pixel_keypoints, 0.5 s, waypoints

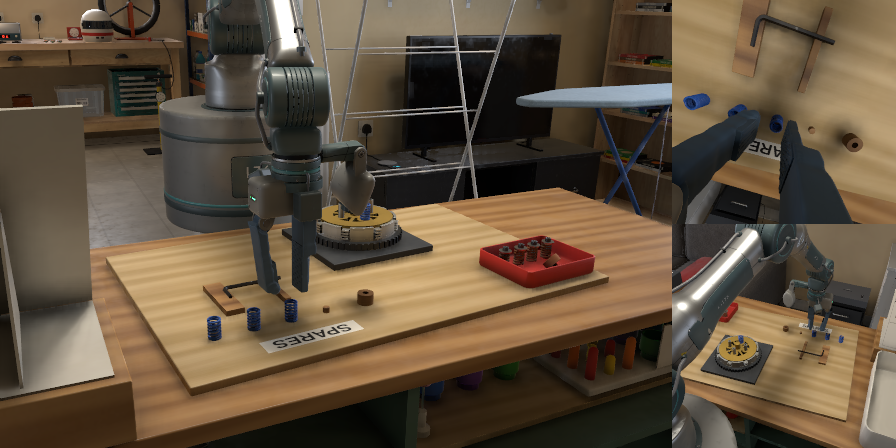R -54 78 913, -2 95 31, 87 -14 47, 29. Base. Camera 431, 1 -95 -32

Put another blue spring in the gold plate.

R458496513443624512474614513 B500500500
